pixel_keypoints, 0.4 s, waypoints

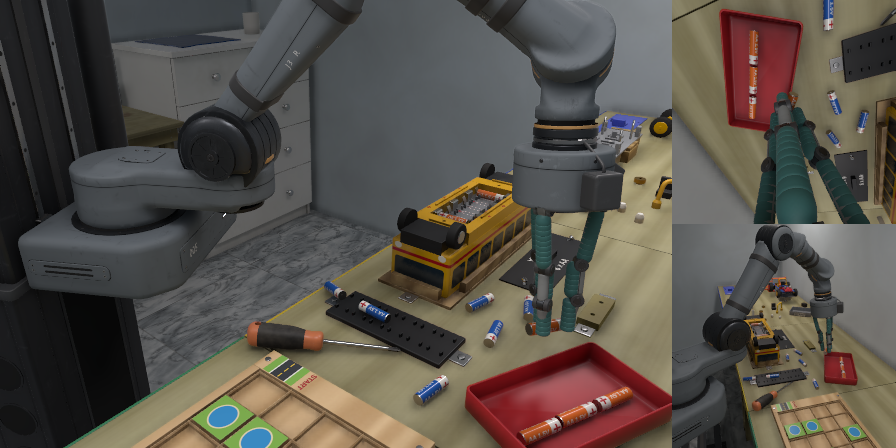R 248 109 633, 3 96 26, -97 -4 25, 21. Base. Camera 461, 0 -91 -42

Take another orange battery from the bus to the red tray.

R721589489728735493710735480
